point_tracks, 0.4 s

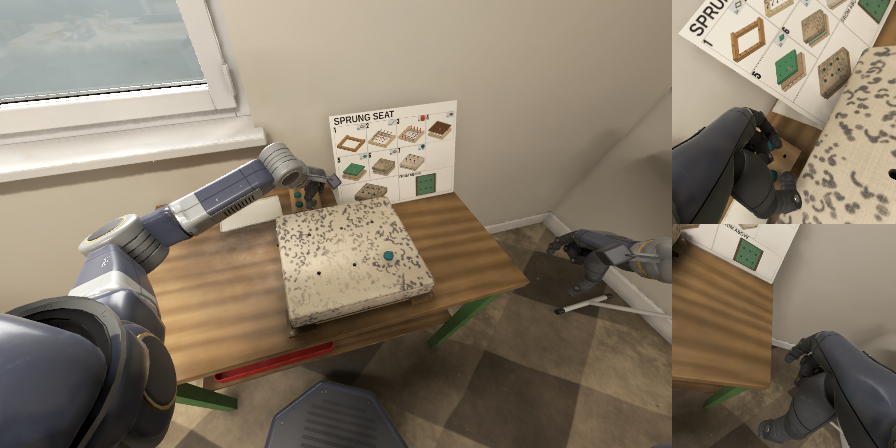R 465 92 504, 0 64 77, 13 -76 64, 54, tips 15 0 124, 15 94 125, 6 44 75, -10 41 66, -21 39 59. L -54 -71 710, 1 61 79, -33 75 -57, 18, tips 16 -24 106, 17 -71 108, 6 -43 74, -9 -40 66, -21 -39 60. Base. Head 11 50. Camera 610, 0 -64 -77
0: (612.3, 232.0, 0.412)
1: (570.3, 284.7, 0.480)
2: (553.4, 252.8, 0.527)
3: (0.015, 0.000, 0.124)
4: (0.015, 0.094, 0.125)
5: (0.006, 0.044, 0.075)
6: (-0.010, 0.041, 0.066)
7: (-0.021, 0.039, 0.059)
10: (312.6, 165.5, 0.615)
11: (313.7, 203.0, 0.699)
12: (318.6, 193.9, 0.721)
13: (0.016, -0.024, 0.106)
14: (0.017, -0.071, 0.108)
15: (0.006, -0.043, 0.074)
16: (-0.009, -0.040, 0.066)
17: (-0.021, -0.039, 0.060)
base: (0.000, 0.000, 0.000)
head: (0.196, 0.870)

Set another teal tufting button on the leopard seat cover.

0: (612.4, 232.1, 0.412)
1: (570.3, 284.7, 0.480)
2: (553.5, 252.8, 0.528)
4: (0.015, 0.095, 0.125)
6: (-0.010, 0.040, 0.065)
10: (300.9, 166.2, 0.658)
11: (303.2, 201.4, 0.743)
12: (308.2, 192.7, 0.764)
14: (0.017, -0.070, 0.108)
